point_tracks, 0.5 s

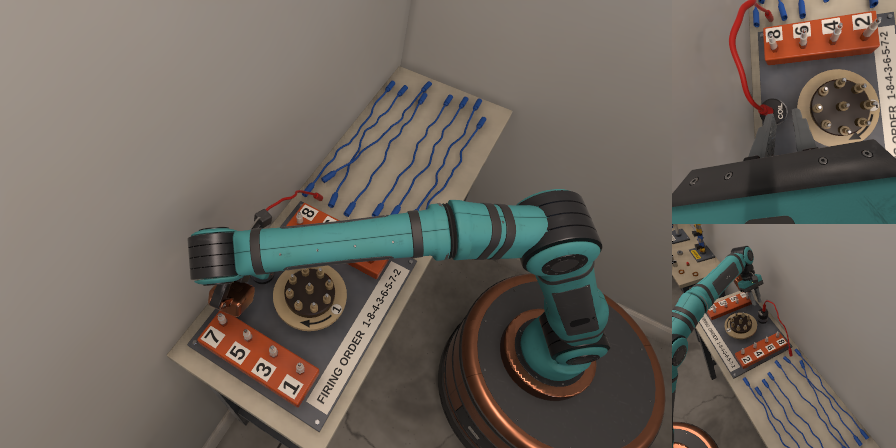R -153 70 973, 18 8 98, 92 34 -20, 24. Camera 1014, 2 -54 -84
0: (239.5, 256.2, 0.856)
1: (252.1, 253.2, 0.978)
2: (270.8, 260.6, 0.969)

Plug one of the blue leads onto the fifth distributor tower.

0: (297.2, 197.7, 0.907)
1: (292.3, 224.5, 1.016)
2: (309.5, 233.2, 1.005)
